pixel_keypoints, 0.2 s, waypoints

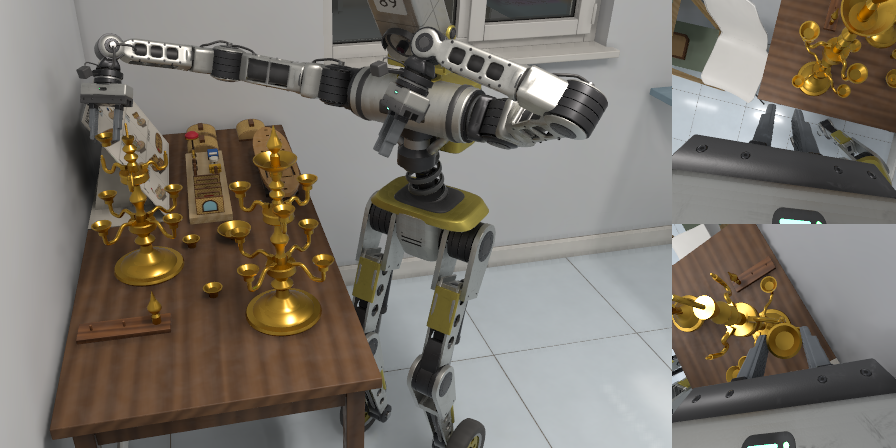R -550 -210 1652, -5 100 0, -99 -5 10, 45. L 91 -146 1337, -41 88 23, -24 -35 91, 24. Base. Camera 1743, -1 -87 -50

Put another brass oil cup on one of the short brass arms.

R267301484276378484254376484 L573298500542380500549389500 B500500500
